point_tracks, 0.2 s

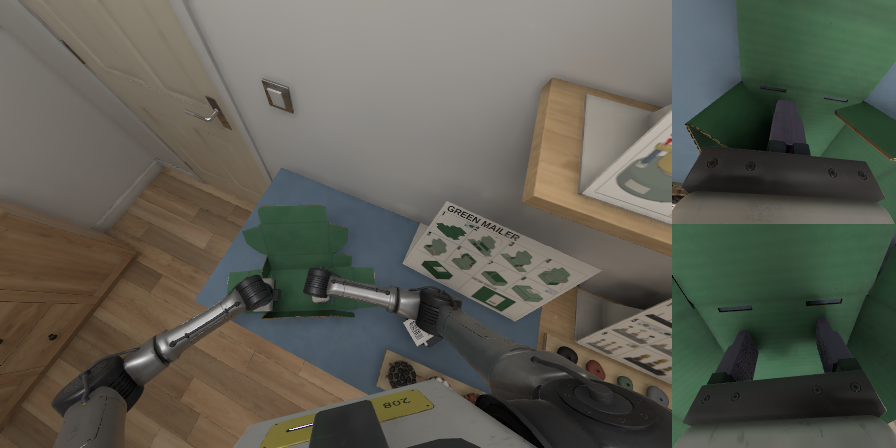R -53 233 807, 0 36 93, 14 92 -36, 70. L -224 250 774, 0 36 93, -3 -93 36, 0. Base. Head -12 69. Camera 852, 0 -36 -93
0: (318.1, 284.1, 0.695)
1: (318.9, 275.1, 0.823)
2: (321.8, 300.8, 0.791)
10: (259.2, 293.0, 0.662)
11: (270.4, 292.5, 0.777)
12: (269.9, 298.6, 0.770)
base: (0.000, 0.000, 0.000)
head: (-0.201, 1.200)

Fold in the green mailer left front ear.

0: (319.7, 285.2, 0.708)
1: (320.2, 276.2, 0.836)
2: (323.1, 301.6, 0.803)
10: (266.1, 297.5, 0.658)
11: (276.1, 296.4, 0.774)
12: (275.8, 302.6, 0.766)
